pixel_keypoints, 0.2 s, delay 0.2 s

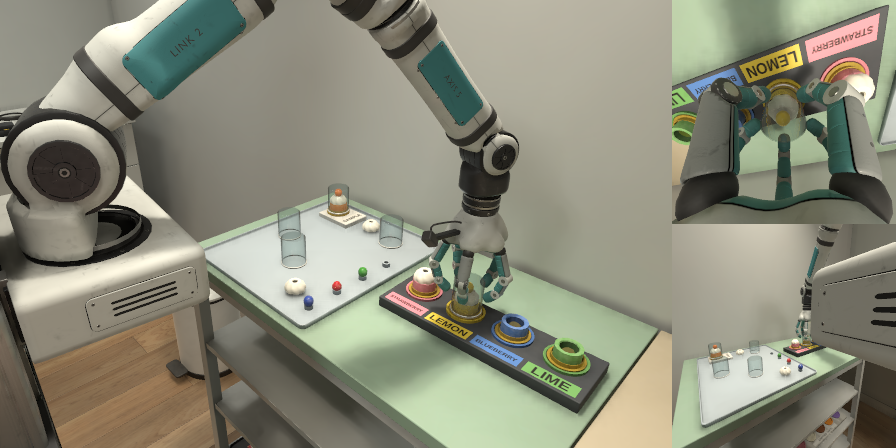R 235 109 897, -1 89 45, 45 -40 80, 61, tips 0 -38 146, 36 -12 146, 23 31 147, -22 31 147, -37 -12 146. Base. Camera 581, 0 -89 -45

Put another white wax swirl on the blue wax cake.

R640472487626583485638548491t500500500i500500500m500500500r500500500l500500500
